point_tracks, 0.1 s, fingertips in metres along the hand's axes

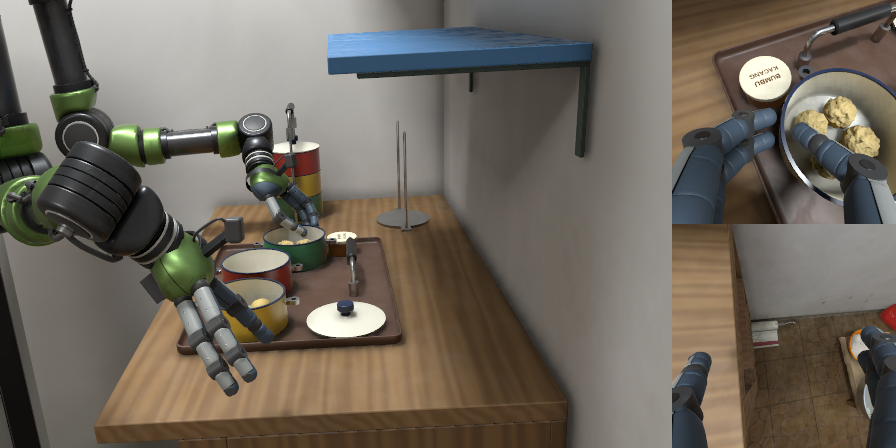R -93 138 709, 61 79 5, -7 11 -99, 126, tips 0 -75 146, 12 74 147, -12 74 147. L -62 6 1305, 64 76 -11, -50 30 -82, 14, tips 0 16 146, 12 -15 147, -12 -15 147. Base. Camera 467, -5 -95 -31
0: (179.5, 263.2, 0.704)
1: (261.3, 331.8, 0.781)
2: (234.1, 373.4, 0.637)
3 thumb: (0.000, -0.075, 0.146)
4 index: (0.012, 0.074, 0.147)
5 middle: (-0.012, 0.074, 0.147)
10: (266.2, 180.3, 1.319)
11: (299.4, 228.4, 1.291)
12: (308.6, 223.3, 1.319)
13 thumb: (0.000, 0.016, 0.146)
14 index: (0.012, -0.015, 0.147)
15 middle: (-0.012, -0.015, 0.147)
base: (0.000, 0.000, 0.000)

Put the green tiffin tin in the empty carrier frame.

0: (180.0, 263.5, 0.704)
1: (261.6, 332.1, 0.782)
2: (234.6, 373.6, 0.637)
10: (266.4, 183.1, 1.320)
11: (299.5, 231.3, 1.293)
12: (308.7, 226.1, 1.320)
